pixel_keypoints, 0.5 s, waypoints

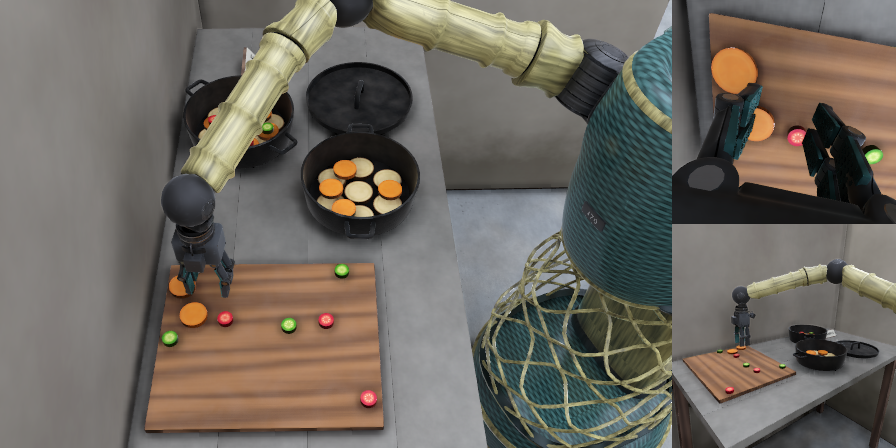R -240 106 1347, 1 63 78, 99 9 -8, 56. Base. Camera 1993, 0 -63 -78

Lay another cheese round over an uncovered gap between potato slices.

R343558489335610490373617490 B500500500
